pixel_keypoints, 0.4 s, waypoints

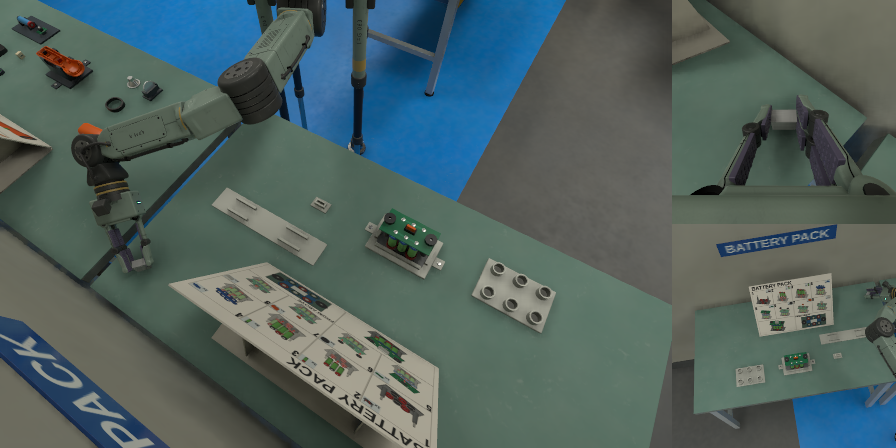R -438 80 785, 26 95 15, -95 28 -11, 30. Base. Camera 757, -3 -44 -90

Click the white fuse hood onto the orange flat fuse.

R280463459304541458295545462 B500500500
